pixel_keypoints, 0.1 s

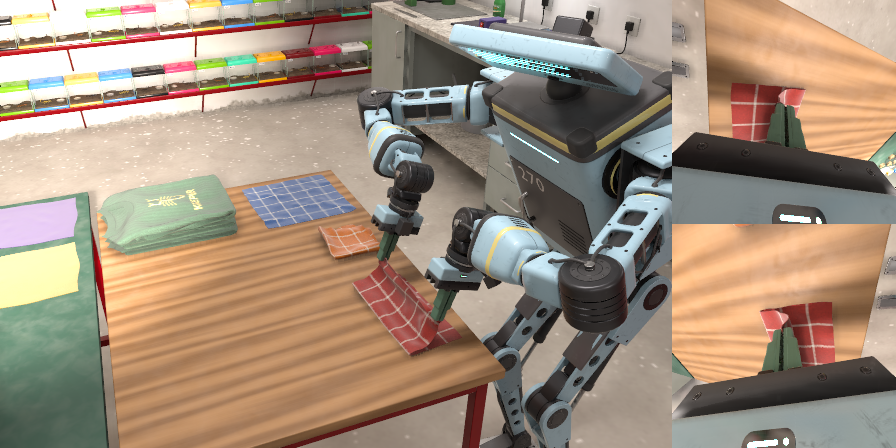R 115 75 1514, -31 88 35, 86 10 50, 2. L 215 189 1317, -29 89 36, -87 -9 -49, 2. Base. Camera 1693, -2 -86 -50

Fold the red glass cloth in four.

R573486513548548507557552510 L632565515605636511610637509
